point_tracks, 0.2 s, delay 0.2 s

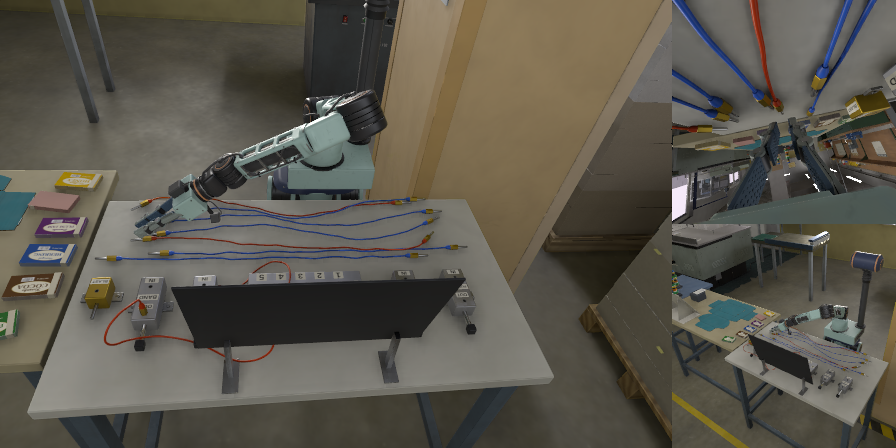R -495 8 1149, -85 49 20, 23 68 -69, 19. Base. Camera 1809, 9 -73 -68
0: (179.3, 202.9, 1.125)
1: (143.4, 221.0, 1.162)
2: (142.4, 231.3, 1.135)
base: (0.000, 0.000, 0.000)

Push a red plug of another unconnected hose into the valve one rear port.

0: (176.1, 210.5, 1.140)
1: (140.7, 228.2, 1.177)
2: (139.7, 238.6, 1.150)
